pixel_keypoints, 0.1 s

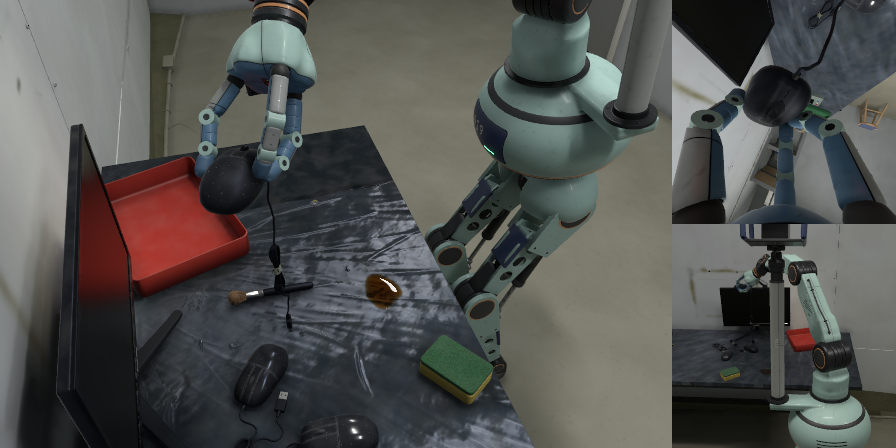R -83 -61 618, -14 98 -11, 98 12 -16, 36, tips 0 -56 152, 7 10 147, -7 7 146. Camera 1544, -2 -74 -67

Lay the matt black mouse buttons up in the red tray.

R416223548379374550415380553t500522499i494488495m506487493
